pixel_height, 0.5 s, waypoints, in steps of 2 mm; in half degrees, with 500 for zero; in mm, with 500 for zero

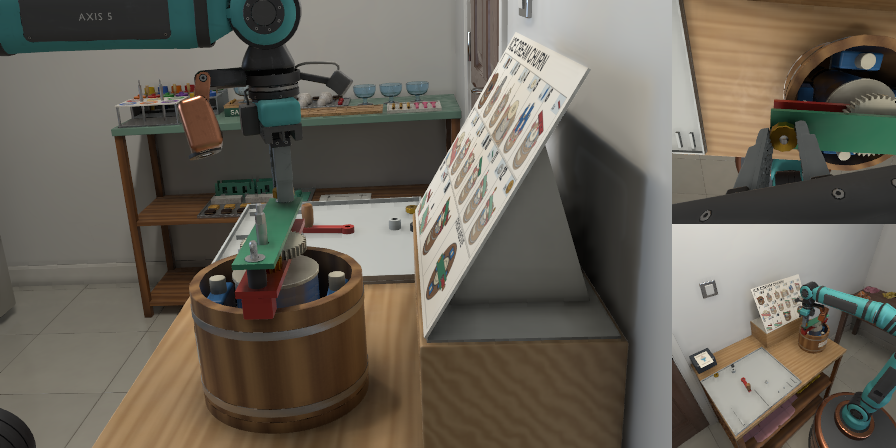R -86 255 915, 0 100 0, 21 0 -98, 25. Camera 1284, -2 32 95, 100 7 0

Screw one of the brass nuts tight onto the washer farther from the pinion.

R282188515500465500515
